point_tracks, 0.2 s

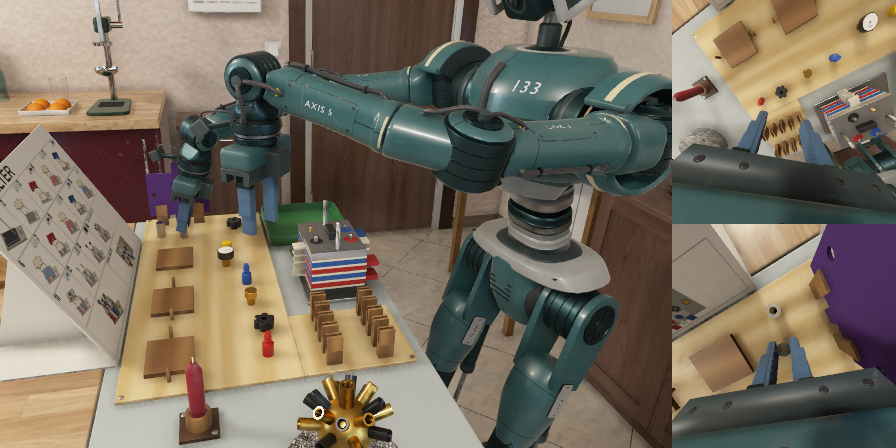R -330 0 1168, -27 87 41, 3 -42 91, 17. L -113 -7 806, -2 91 42, 45 -36 81, 46. Base. Camera 522, 2 -91 -41
0: (191.6, 172.4, 1.119)
1: (180.2, 226.4, 1.151)
2: (185.0, 219.4, 1.185)
10: (255.9, 140.2, 0.756)
11: (271.5, 210.8, 0.832)
12: (246.5, 226.6, 0.779)
base: (0.000, 0.000, 0.000)

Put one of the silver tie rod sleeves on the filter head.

0: (193.3, 169.8, 1.116)
1: (182.9, 222.5, 1.156)
2: (185.5, 218.6, 1.174)
